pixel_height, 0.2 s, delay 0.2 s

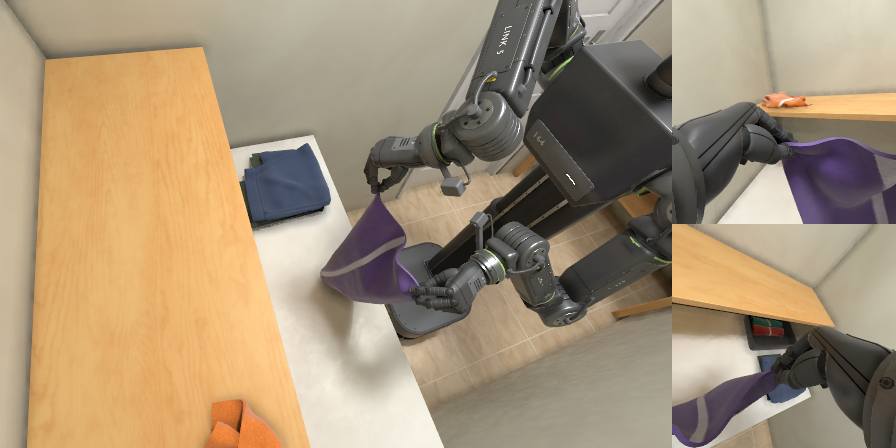R 135 447 322, -4 100 -5, -91 -2 41, 0, tips 10 32 105, 20 40 105, 6 43 107, -8 36 47, -18 35 43. L 222 541 162, -73 68 1, 40 42 82, 0, tips 11 -34 105, 21 -41 105, 5 -41 105, -8 -36 47, -18 -35 42. Base. Camera 980, 12 87 47, 99 -14 0

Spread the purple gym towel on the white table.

R368182526508473517500t510545470i493480489m496476483r500499500l500500500 L412292461481513494500t508457470i490521487m497521485r500500500l501501501 B500500500
